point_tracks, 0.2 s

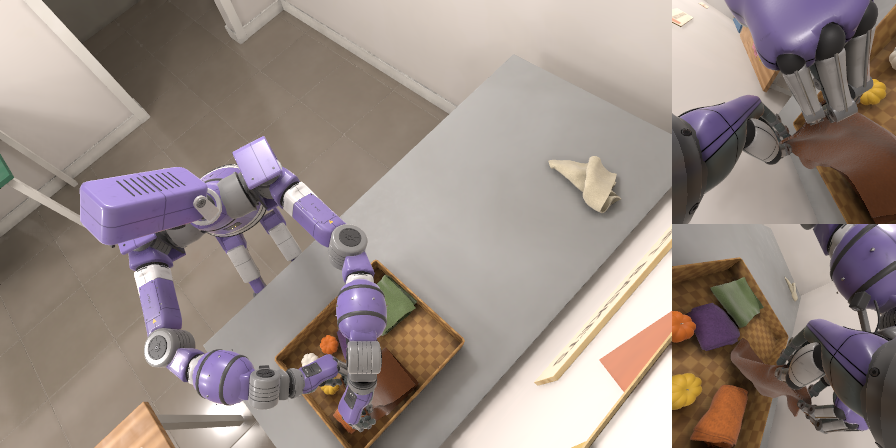R 12 402 1061, 55 59 59, 69 -72 7, 1, tips 17 42 122, 21 60 125, 4 57 124, -13 54 122. L 77 461 1018, 50 55 67, 69 -72 7, 0, tips 15 -43 122, 23 -58 126, 4 -57 125, -13 -52 122. Base. Camera 1311, -19 -41 -89
0: (312.2, 361.3, 0.990)
1: (336.7, 382.5, 1.060)
2: (342.4, 376.2, 1.062)
3: (0.017, 0.042, 0.122)
4: (0.021, 0.060, 0.125)
5: (0.004, 0.057, 0.124)
6: (-0.013, 0.054, 0.122)
10: (342.5, 396.8, 0.938)
11: (369.2, 406.7, 1.019)
12: (363.6, 412.8, 1.018)
13: (0.015, -0.043, 0.122)
14: (0.023, -0.058, 0.126)
15: (0.004, -0.057, 0.125)
16: (-0.013, -0.052, 0.122)
base: (0.000, 0.000, 0.000)

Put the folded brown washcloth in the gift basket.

0: (315.4, 359.9, 1.003)
1: (339.1, 381.0, 1.074)
2: (344.4, 375.2, 1.076)
3: (0.017, 0.056, 0.116)
4: (0.020, 0.047, 0.120)
5: (0.004, 0.054, 0.123)
10: (345.8, 395.1, 0.951)
11: (371.4, 405.6, 1.032)
12: (365.9, 411.6, 1.030)
13: (0.018, -0.062, 0.114)
14: (0.020, -0.043, 0.119)
15: (0.004, -0.051, 0.122)
